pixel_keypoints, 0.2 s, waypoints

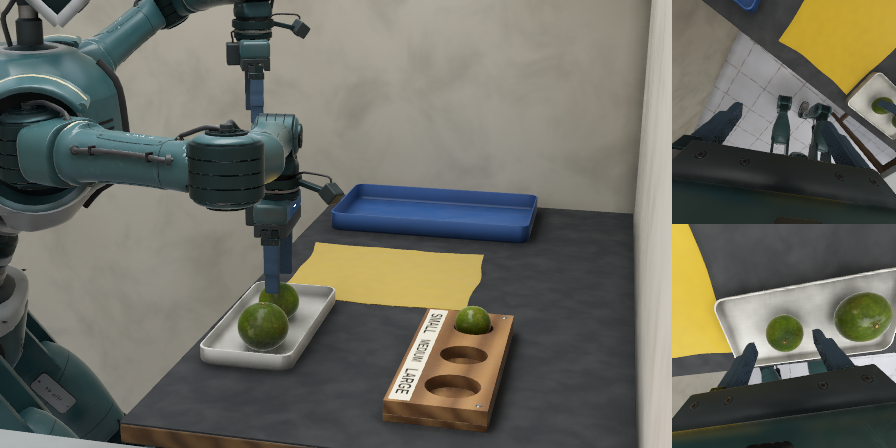R -84 75 1638, 0 96 29, -16 29 -95, 77. L -139 -195 1903, 0 96 28, 15 28 -95, 110. Base. Camera 606, 0 -96 -28

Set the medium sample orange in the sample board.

R441483504449583504435617505 L417222500
